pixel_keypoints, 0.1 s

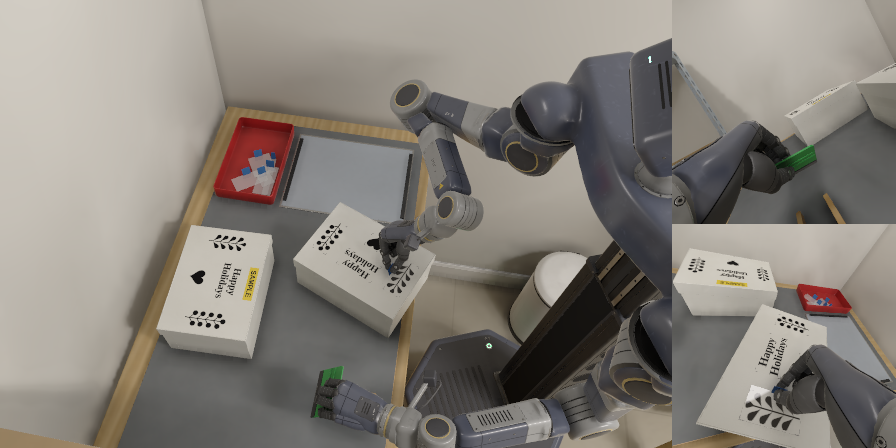R 120 92 1213, -8 79 61, -73 -46 50, 0, tips 15 39 125, 16 52 126, 6 44 74, -10 40 66, -21 39 59. L -12 334 1113, -53 13 84, 75 54 39, 1, tips 15 -38 124, 21 -53 125, 3 -54 124, -11 -54 120, -27 -53 109. Base. Camera 1209, 1 -55 -84

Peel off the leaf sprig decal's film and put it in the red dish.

R562496499557563499550557499t501504498i501495498m500500497r500500497l500500498 L527759500496749499490744501t501485495i499511495m501504498r500502499l500501500 B500500500
